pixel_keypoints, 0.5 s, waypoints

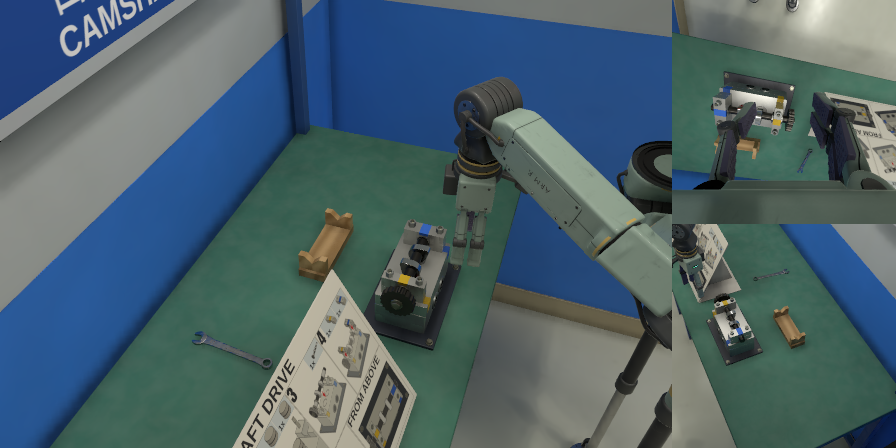R 212 25 995, 3 74 67, -19 66 -73, 70. Base. Camera 945, -3 -74 -67

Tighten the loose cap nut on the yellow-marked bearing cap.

done
